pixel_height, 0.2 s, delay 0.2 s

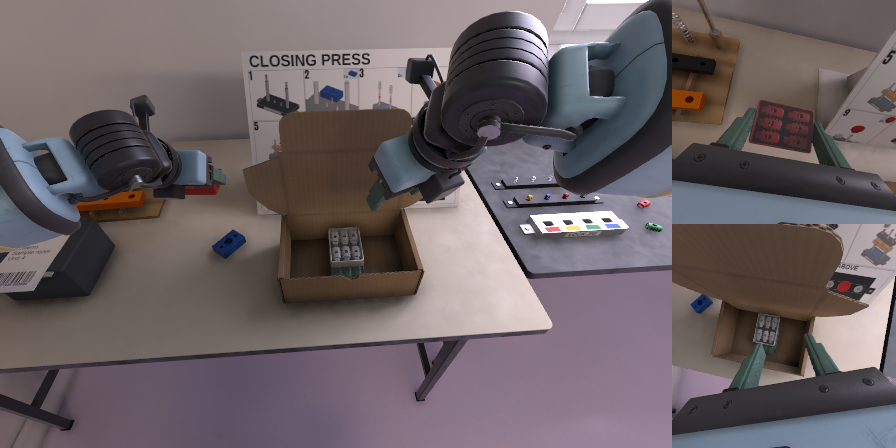R 81 285 326, -18 89 42, 89 -3 45, 56. L -252 360 452, 1 73 68, 100 0 0, 75. Base. Camera 462, 0 73 68, 100 0 0

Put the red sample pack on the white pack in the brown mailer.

R427165208496466498493 L196206123501497499490
